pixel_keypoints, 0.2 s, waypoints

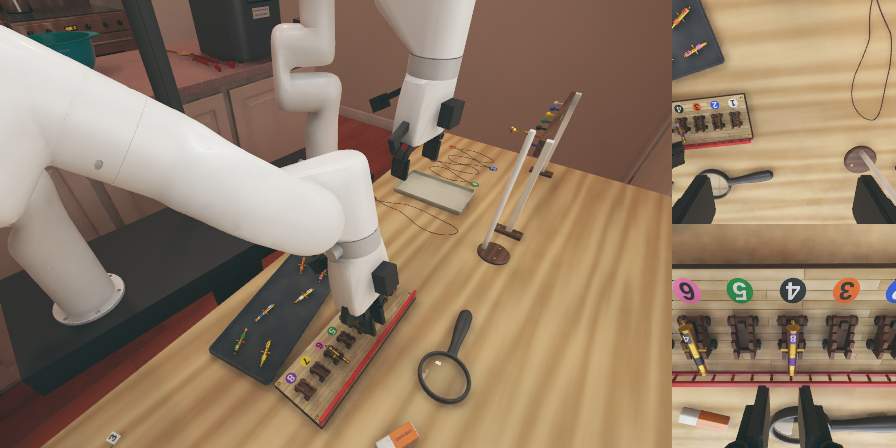R 58 155 541, 20 85 49, 62 -50 61, 20. L 144 -113 583, -1 76 65, 70 -46 55, 89. Camera 545, 1 -76 -65

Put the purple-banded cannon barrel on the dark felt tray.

R521558529529652525541628523 L591304500
